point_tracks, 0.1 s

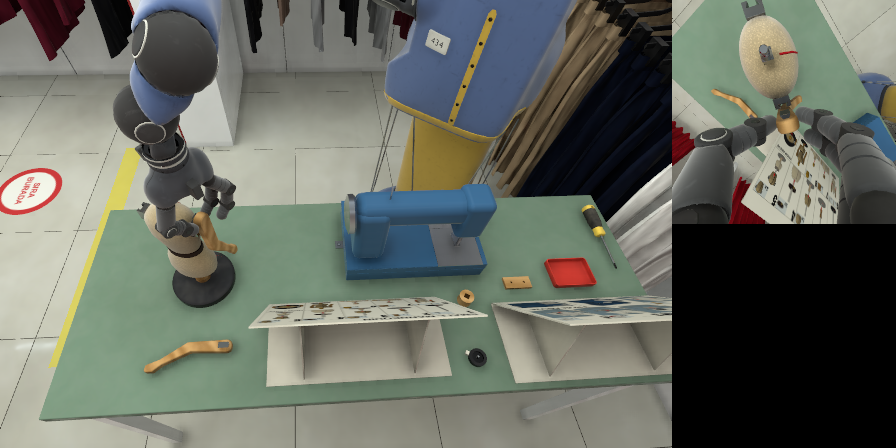R -256 -6 714, -5 52 86, 63 -65 43, 29, tips 0 -20 175, 15 24 178, -15 38 175. Base. Camera 904, 3 -57 -82
0: (179.9, 181.1, 0.612)
1: (188.8, 228.5, 0.704)
2: (209.0, 211.8, 0.725)
3: (0.000, -0.020, 0.175)
4: (0.015, 0.024, 0.178)
5: (-0.015, 0.038, 0.175)
base: (0.000, 0.000, 0.000)

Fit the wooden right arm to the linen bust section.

0: (180.2, 181.2, 0.612)
1: (191.8, 225.8, 0.708)
2: (205.7, 214.4, 0.722)
3: (0.000, -0.014, 0.173)
4: (0.015, 0.014, 0.175)
